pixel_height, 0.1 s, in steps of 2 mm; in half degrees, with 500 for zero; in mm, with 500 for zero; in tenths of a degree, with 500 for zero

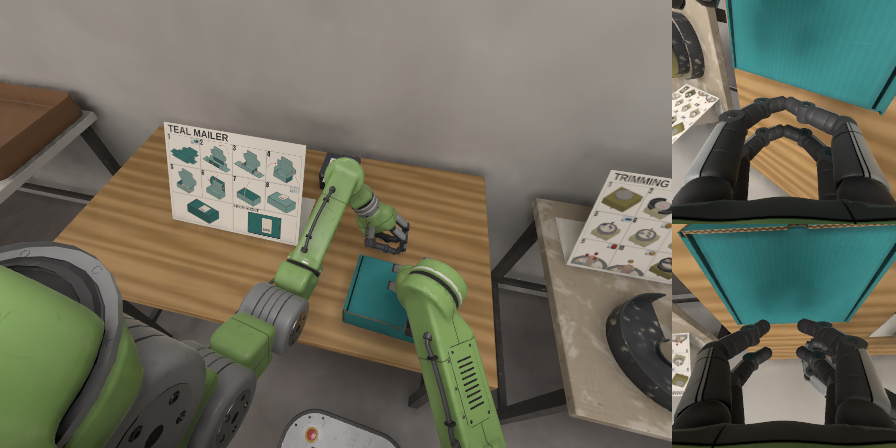R 174 631 311, 16 86 49, -95 0 30, 29, tips 18 -23 147, 18 23 146, -18 23 147, -18 -23 147. L 154 674 436, 54 83 -12, -81 56 16, 0, tips 18 7 141, 18 -3 143, -18 -5 142, -18 5 142. Base. Camera 1587, 0 80 60, 100 0 0

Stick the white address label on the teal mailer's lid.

R415281478500500500501t500500500i500500500m500501500r500500500 L383231458499457506528t500522504i500475505m500476505r500523505 B500500500
